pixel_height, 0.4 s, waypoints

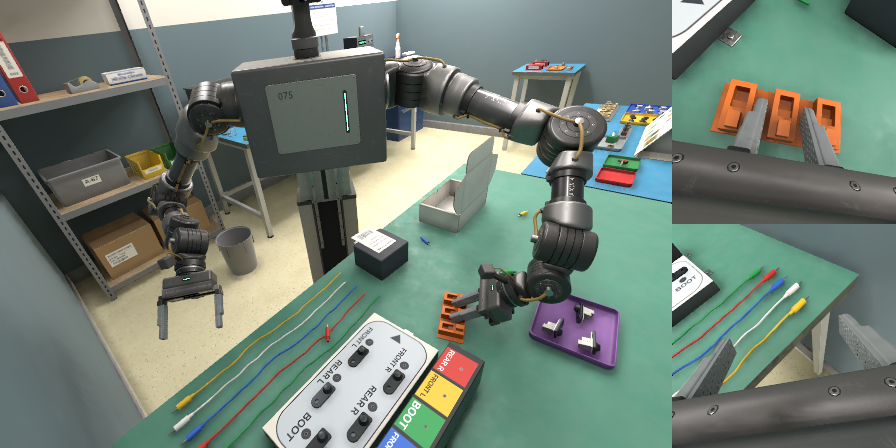R -382 548 474, 15 53 -83, -98 0 -18, 110. L 223 616 528, -69 67 28, 38 0 93, 36. Base. Camera 645, -6 54 84, 99 11 0

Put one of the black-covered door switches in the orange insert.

R190327097 L466290069519462475500 B500500500
